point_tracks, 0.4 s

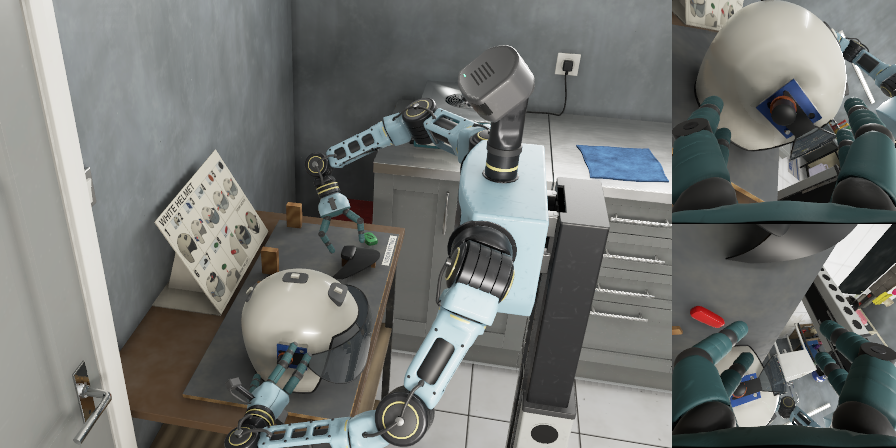R 27 51 1943, 32 94 -7, 95 -32 -2, 68, tips 19 -42 131, 19 42 131, -19 42 131, -19 -41 131. L -115 302 1522, 22 -50 84, 62 -59 -52, 112, tips 19 66 131, 19 -66 131, -19 -66 131, -19 66 131. Base. Camera 1189, 1 -85 -52
0: (330.8, 199.5, 1.951)
1: (329.7, 247.4, 1.944)
2: (361.0, 236.7, 1.942)
3: (0.019, -0.042, 0.131)
4: (0.019, 0.042, 0.131)
5: (-0.019, 0.042, 0.131)
6: (-0.019, -0.041, 0.131)
10: (262.4, 409.3, 1.421)
11: (298.7, 352.3, 1.488)
12: (262.1, 383.3, 1.556)
13: (0.019, 0.066, 0.131)
14: (0.019, -0.066, 0.131)
15: (-0.019, -0.066, 0.131)
16: (-0.019, 0.066, 0.131)
base: (0.000, 0.000, 0.000)

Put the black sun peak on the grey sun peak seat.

0: (332.8, 192.5, 1.961)
1: (336.3, 240.0, 1.961)
2: (360.1, 226.7, 2.009)
5: (-0.019, 0.041, 0.131)
6: (-0.019, -0.042, 0.131)
10: (262.3, 409.3, 1.421)
11: (298.6, 352.3, 1.488)
12: (262.1, 383.3, 1.556)
13: (0.019, 0.065, 0.132)
